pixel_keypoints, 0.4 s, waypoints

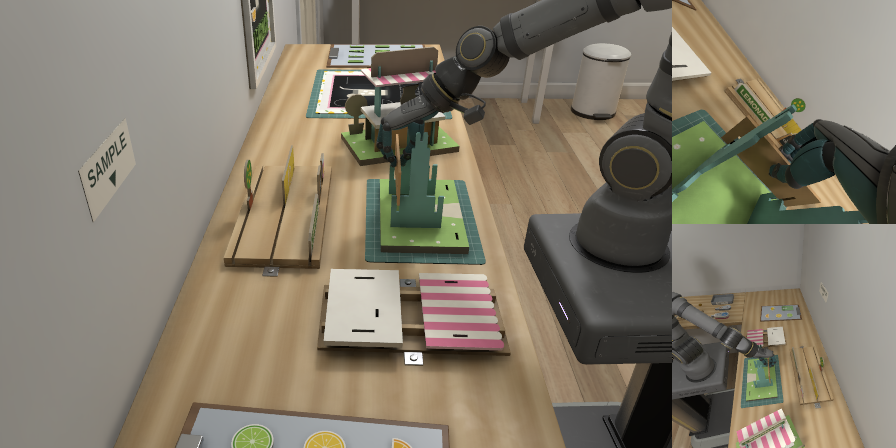R 103 -107 987, -5 78 62, -100 -7 2, 0, tips 13 33 104, 18 45 105, 4 45 105. Base. Camera 1385, -1 -84 -55

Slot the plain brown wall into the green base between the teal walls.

R569319512566416510554415510t501509497i499493497m500497499 B500500500
